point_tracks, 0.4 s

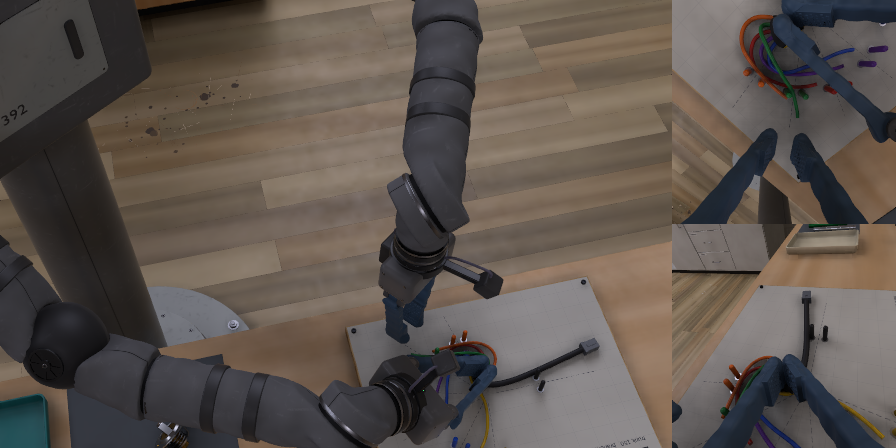R 188 191 1232, 71 -13 69, 57 68 -46, 0. L 91 131 1258, -5 62 78, -61 60 -51, 16. Camera 1160, -1 -55 -83
0: (420.0, 394.0, 1.149)
1: (475.4, 364.9, 1.237)
2: (485.3, 376.5, 1.228)
10: (414.3, 269.2, 1.164)
11: (396.1, 331.1, 1.249)
12: (411.9, 313.2, 1.268)

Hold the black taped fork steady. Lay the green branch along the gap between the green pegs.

0: (419.6, 395.1, 1.152)
1: (474.7, 366.1, 1.240)
2: (484.7, 377.9, 1.230)
10: (414.0, 262.8, 1.156)
11: (395.6, 325.4, 1.241)
12: (411.4, 307.5, 1.260)
